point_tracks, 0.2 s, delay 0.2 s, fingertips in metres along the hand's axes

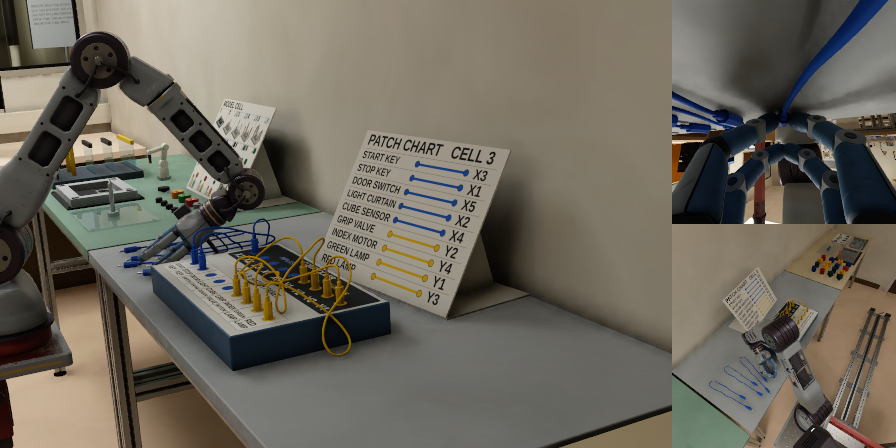R -383 79 1826, -80 60 7, 8 21 -97, 8, tips 18 -12 146, 18 12 146, -18 5 146, -18 -7 146. Base. Camera 510, -6 -97 -23
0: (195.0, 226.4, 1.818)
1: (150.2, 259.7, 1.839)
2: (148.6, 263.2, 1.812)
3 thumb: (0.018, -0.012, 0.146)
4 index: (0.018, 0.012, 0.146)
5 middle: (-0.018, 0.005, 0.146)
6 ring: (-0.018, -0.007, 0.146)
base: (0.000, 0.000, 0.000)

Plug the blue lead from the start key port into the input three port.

0: (188.0, 200.8, 1.805)
1: (147.0, 239.7, 1.825)
2: (145.8, 242.1, 1.805)
3 thumb: (0.018, -0.006, 0.143)
4 index: (0.018, 0.003, 0.142)
5 middle: (-0.018, -0.005, 0.141)
6 ring: (-0.018, 0.003, 0.142)
